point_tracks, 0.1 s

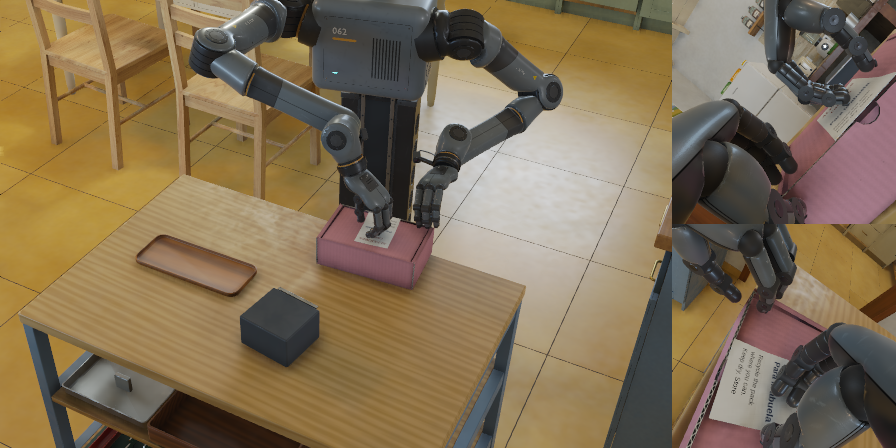R 75 -5 1975, -14 73 67, 79 49 -36, 25, tips 17 26 124, 25 67 125, 6 67 124, -14 68 121. L 203 -5 1996, -10 100 1, 40 3 92, 22, tips 17 -27 123, 25 -66 125, 6 -66 125, -14 -66 121. Base. Camera 1278, 2 -80 -60
0: (377.6, 180.0, 1.894)
1: (360.4, 215.9, 1.983)
2: (376.6, 225.7, 1.967)
3: (0.017, 0.026, 0.124)
4: (0.025, 0.067, 0.125)
5: (0.006, 0.067, 0.124)
6: (-0.014, 0.068, 0.121)
10: (430.1, 167.8, 1.995)
11: (427.8, 220.9, 2.016)
12: (422.0, 220.3, 1.977)
13: (0.017, -0.027, 0.123)
14: (0.025, -0.066, 0.125)
15: (0.006, -0.066, 0.125)
16: (-0.014, -0.066, 0.121)
base: (0.000, 0.000, 0.000)

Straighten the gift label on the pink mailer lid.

0: (377.4, 181.4, 1.897)
1: (359.5, 216.6, 1.986)
2: (376.6, 227.0, 1.969)
3: (0.017, 0.027, 0.124)
4: (0.025, 0.071, 0.125)
5: (0.006, 0.069, 0.125)
6: (-0.015, 0.068, 0.121)
10: (429.6, 172.8, 2.000)
11: (427.6, 225.7, 2.022)
12: (421.7, 225.3, 1.982)
16: (-0.015, -0.066, 0.121)
